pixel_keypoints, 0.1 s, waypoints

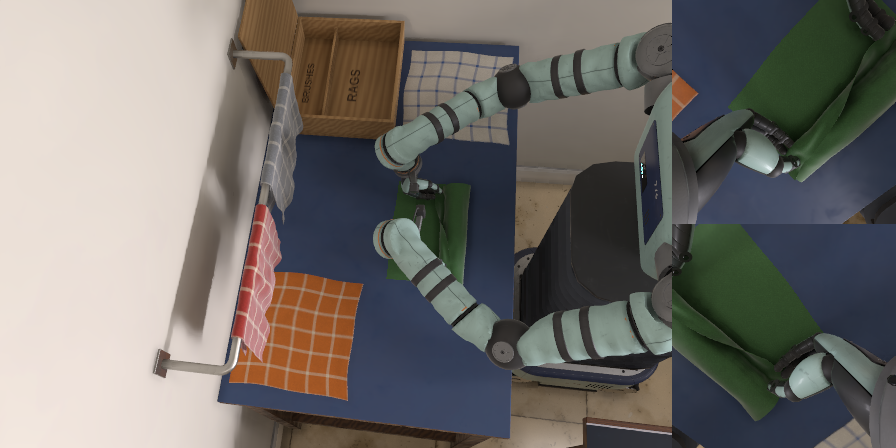R 230 -73 1451, 86 28 42, -49 27 83, 13, tips 13 27 104, 18 52 105, 3 52 105. L 224 93 1379, 86 28 42, 49 -27 -83, 12, tips 13 -27 104, 18 -52 106, 4 -52 105. Base. Camera 1364, -9 -38 -92

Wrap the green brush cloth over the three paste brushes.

R549428502594449505588454501t500500500i500500500m500499500 L547540504596559504587563504t500500500i500500500m500499500 B500500500
